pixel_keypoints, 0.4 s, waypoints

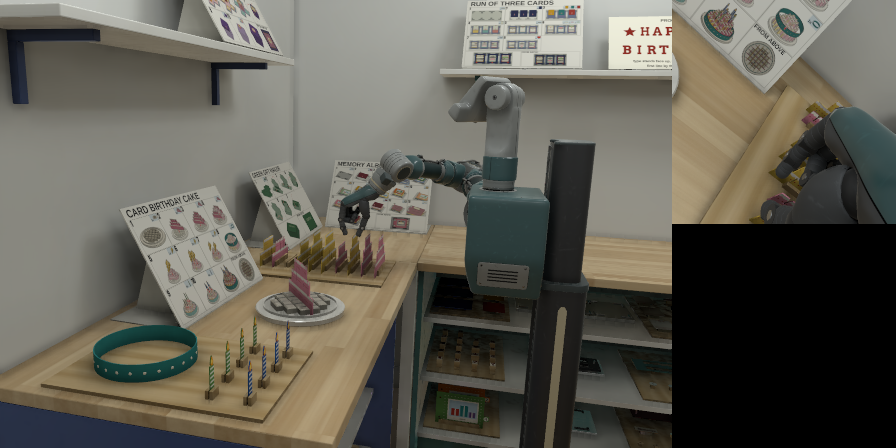R 45 20 1637, -8 97 22, -98 -12 14, 11, tips 15 28 125, 15 65 126, 6 44 74, -10 40 66, -22 39 59. Base. Camera 504, 2 -98 -20

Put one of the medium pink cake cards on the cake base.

R534441557536501554523498558t500500500i500500500m500500500r500500500l501500500 B500500500
